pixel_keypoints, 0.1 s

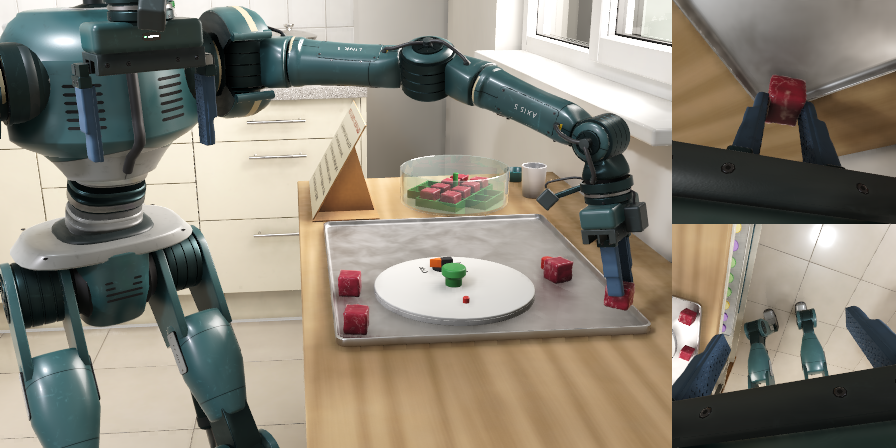R -189 -86 803, 2 95 31, -83 19 -52, 110. L 402 84 1099, 19 97 17, 61 -26 75, 30. Base. Camera 492, -2 -95 -31

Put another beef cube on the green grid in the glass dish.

R306196500 L769414497786531496775544499 B500500500
